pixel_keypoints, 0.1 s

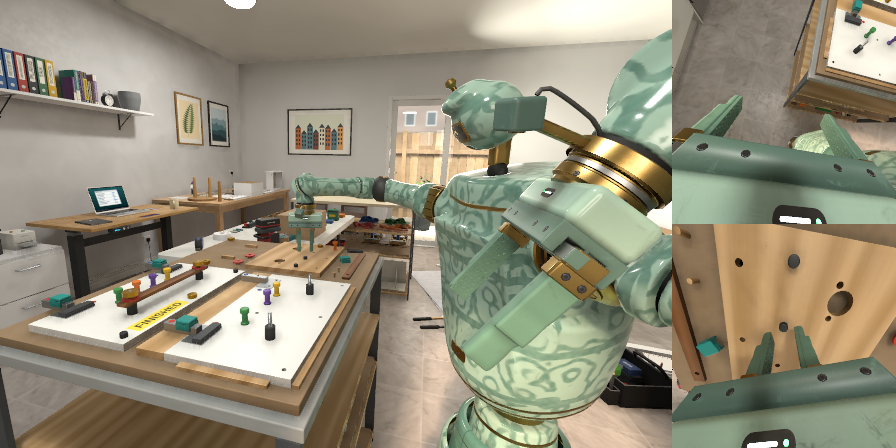R -104 81 1114, -2 98 20, -99 0 -10, 29. L 116 72 276, -58 75 30, 26 -18 95, 110. Base. Camera 376, 2 -98 -20

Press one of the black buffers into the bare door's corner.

R469488501 L750461500 B500500500
